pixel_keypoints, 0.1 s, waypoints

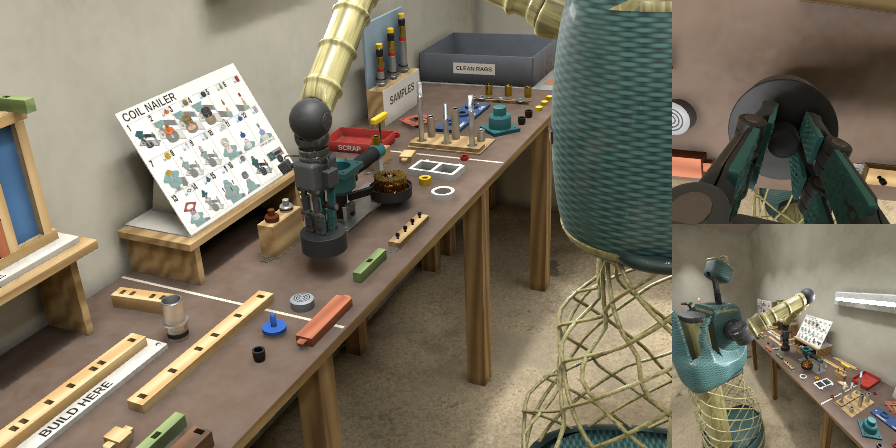R -32 -3 1755, 9 91 42, 64 -37 67, 24. Base. Camera 845, -9 -90 -42

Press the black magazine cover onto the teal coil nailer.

R530365526531444531537439521 B500500500
